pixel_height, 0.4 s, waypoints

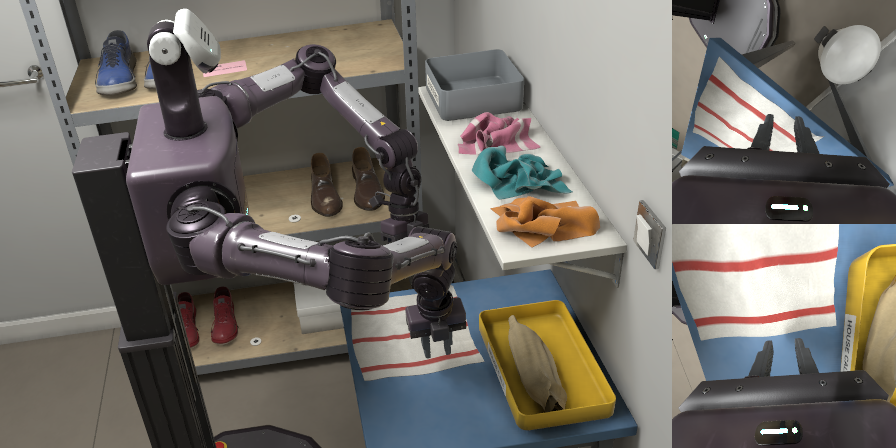R 103 1139 1170, 3 99 11, 99 -4 12, 31. L 62 1138 1450, -1 96 -28, 76 18 62, 29. Base. Camera 1207, -5 57 82, 100 9 0

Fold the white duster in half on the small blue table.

R426348069491500502503 L400270068521545493503 B500500500
